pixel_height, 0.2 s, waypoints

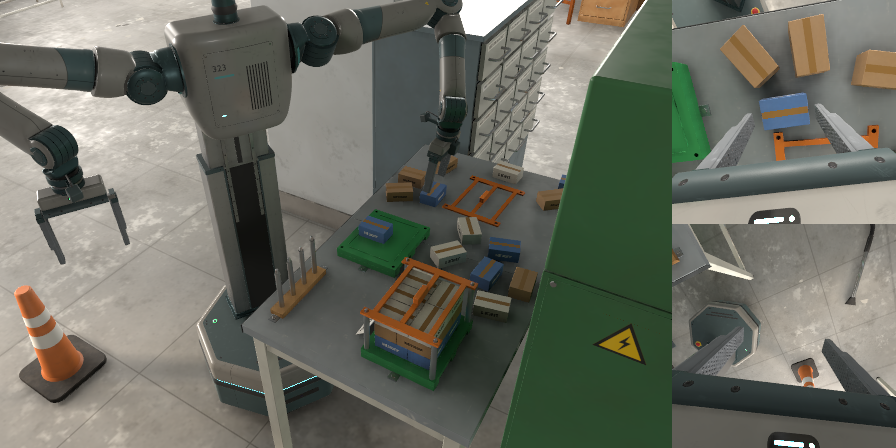R -581 787 970, 0 100 0, -90 0 -43, 128. L 272 997 1512, -13 99 8, 55 0 84, 99. Base. Camera 1070, -3 61 79, 100 4 0

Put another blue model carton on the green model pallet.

R093247283500500500500 L433182060500500500500 B500500500
